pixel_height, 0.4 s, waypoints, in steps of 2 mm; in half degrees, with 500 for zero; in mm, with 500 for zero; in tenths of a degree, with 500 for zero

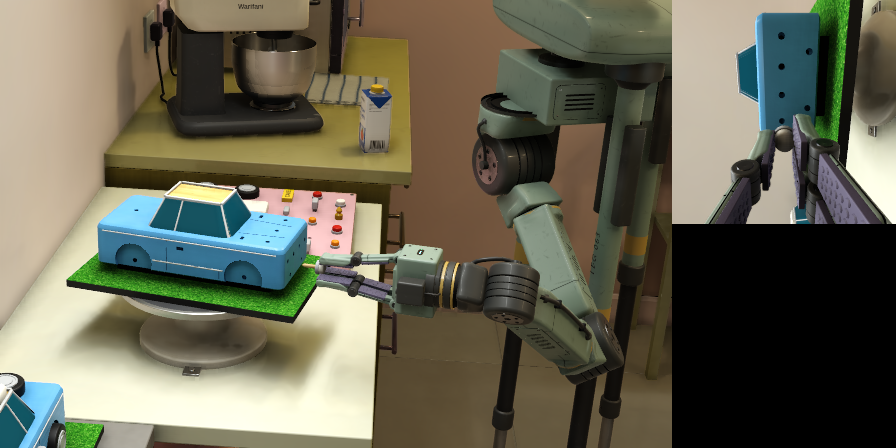R 25 647 1399, -96 2 26, 2 100 -1, 14. Base. Camera 1662, 2 38 92, 100 -5 0

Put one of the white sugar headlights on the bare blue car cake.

R328267508501498502486 B500500500
